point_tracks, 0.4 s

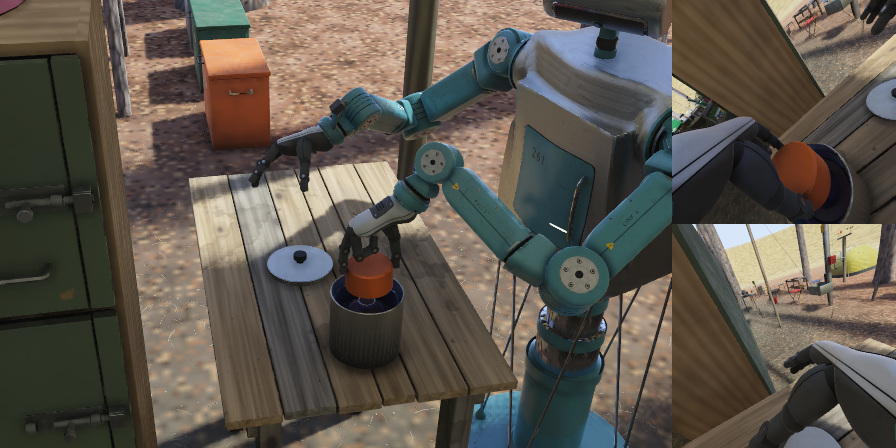R -113 -83 1627, -33 88 -34, -88 -15 46, 96, tips 15 -12 123, 21 105 125, 4 106 125. L 58 70 1426, -3 85 53, 97 -11 22, 54, tips 15 0 125, 15 -93 126, 6 -45 62. Base. Camera 992, 2 -85 -53
0: (298.9, 130.4, 1.669)
1: (303.3, 185.0, 1.601)
2: (253.7, 177.7, 1.654)
3: (0.015, -0.012, 0.123)
4: (0.021, 0.105, 0.125)
5: (0.004, 0.106, 0.125)
10: (371.7, 203.9, 1.362)
11: (388.5, 260.7, 1.434)
12: (347.7, 265.8, 1.417)
13: (0.015, 0.000, 0.125)
14: (0.015, -0.093, 0.126)
15: (0.006, -0.045, 0.062)
base: (0.000, 0.000, 0.000)

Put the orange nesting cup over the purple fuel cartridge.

0: (296.8, 128.5, 1.668)
1: (297.3, 187.0, 1.613)
2: (247.9, 172.3, 1.659)
4: (0.021, 0.106, 0.124)
5: (0.004, 0.107, 0.125)
10: (371.7, 203.8, 1.362)
11: (384.4, 261.1, 1.432)
12: (351.9, 265.1, 1.419)
13: (0.015, -0.013, 0.126)
14: (0.015, -0.081, 0.127)
